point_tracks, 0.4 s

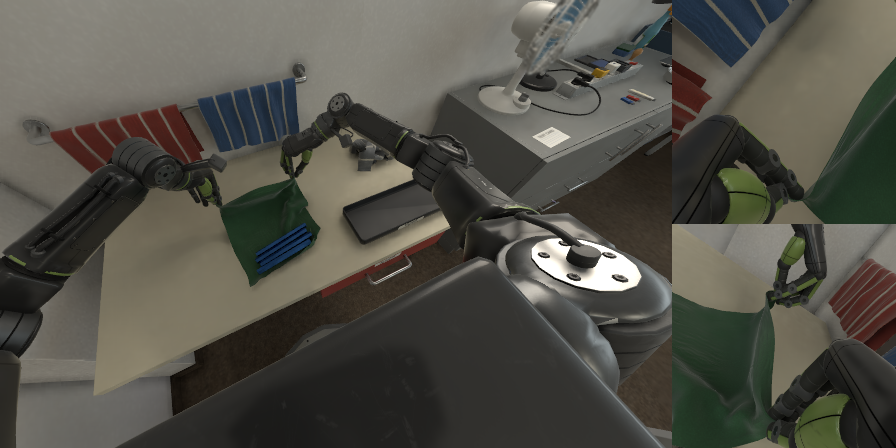R -127 -149 667, -28 64 72, -91 7 -41, 0, tips 13 38 125, 18 51 126, 5 51 127, -12 47 121, -28 49 110. L -316 -56 590, 1 65 76, 18 75 -64, 0, tips 11 -54 120, 21 -47 124, 4 -61 124, -13 -50 122, -28 -53 110. Base. Head -26 57. Camera 1348, 0 -54 -84
0: (299.0, 135.9, 0.581)
1: (295.8, 172.9, 0.671)
2: (289.1, 172.8, 0.663)
3: (0.013, 0.038, 0.125)
4: (0.018, 0.051, 0.126)
5: (0.005, 0.051, 0.127)
6: (-0.012, 0.047, 0.121)
7: (-0.028, 0.049, 0.110)
10: (192.2, 163.1, 0.498)
11: (214.4, 204.5, 0.583)
12: (215.7, 199.3, 0.596)
13: (0.011, -0.054, 0.120)
14: (0.021, -0.047, 0.124)
15: (0.004, -0.061, 0.124)
16: (-0.013, -0.050, 0.122)
17: (-0.028, -0.053, 0.110)
base: (0.000, 0.000, 0.000)
head: (-0.451, 1.001)

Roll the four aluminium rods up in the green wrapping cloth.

0: (298.7, 135.6, 0.584)
1: (295.6, 172.5, 0.674)
2: (289.0, 172.3, 0.666)
3: (0.017, 0.064, 0.115)
4: (0.020, 0.036, 0.120)
5: (0.005, 0.043, 0.123)
7: (-0.028, 0.048, 0.110)
10: (192.3, 162.9, 0.502)
11: (214.4, 204.2, 0.587)
12: (215.6, 199.0, 0.599)
13: (0.017, -0.064, 0.116)
14: (0.020, -0.038, 0.120)
15: (0.004, -0.058, 0.123)
base: (0.001, 0.000, 0.000)
